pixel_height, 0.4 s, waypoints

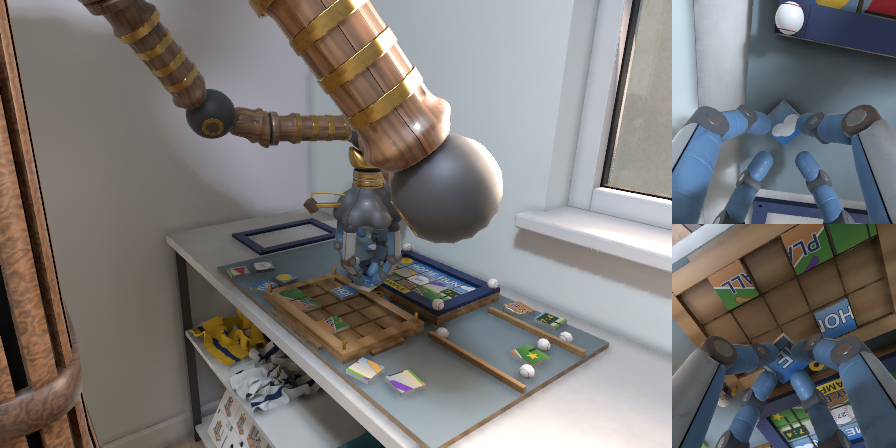R 61 386 880, -1 100 -1, 59 1 81, 27, tips 0 -22 179, 25 0 179, 0 24 180, -25 0 179. L 106 423 1249, 0 100 1, 0 1 -100, 43, tips 0 32 179, 32 0 179, 0 -31 179, -32 0 179. Base. Camera 488, 0 31 95, 100 0 0

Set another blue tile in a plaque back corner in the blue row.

R358283068500538500485t500522487i467500479m500466478r533500479 L373231064500500500501t500499500i500500500m500500500r501500500 B500500500
